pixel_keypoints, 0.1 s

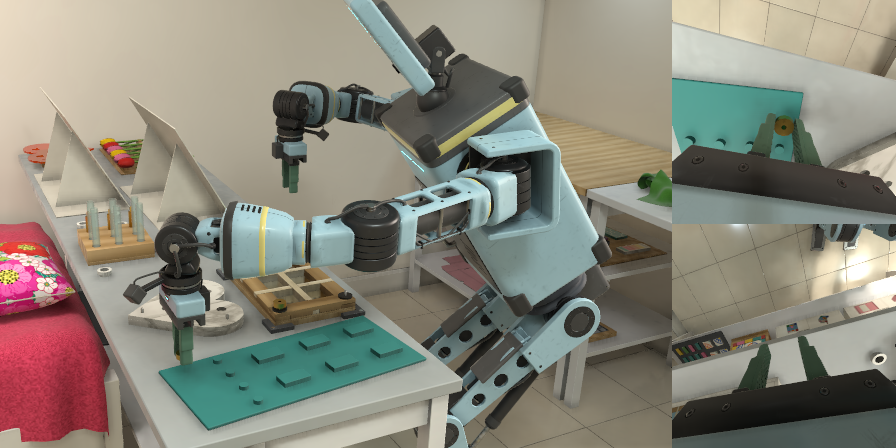R -118 -99 2093, -3 94 34, 40 32 -86, 39. L -260 219 1390, -3 94 34, -45 -32 84, 24. Base. Camera 727, 3 -94 -34

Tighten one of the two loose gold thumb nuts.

R455378490448442487460450493 L349565496350659489353666503 B500500500
